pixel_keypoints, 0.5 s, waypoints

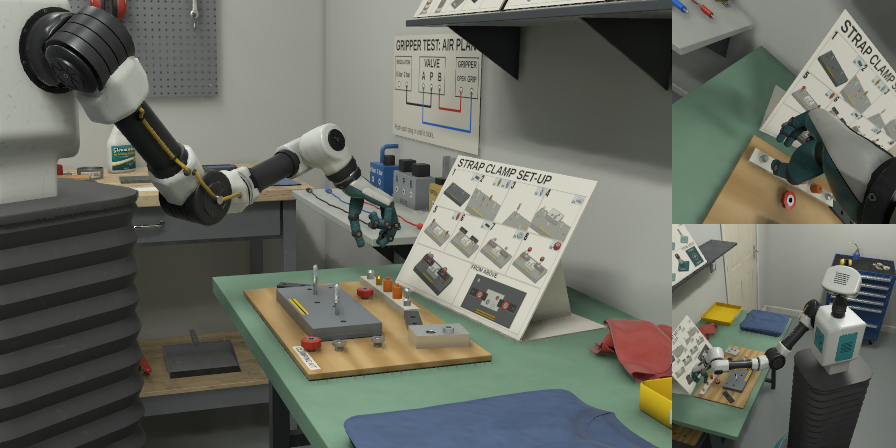R 71 32 1787, -1 98 19, 95 -5 29, 28, tips 15 26 124, 24 68 125, 6 69 125, -10 40 66, -22 39 60. Base. Camera 481, 0 -98 -19

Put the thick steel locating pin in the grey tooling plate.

R535460504522549504546546504t500499500i500500500m500499500r500500500l500500499 B500500500
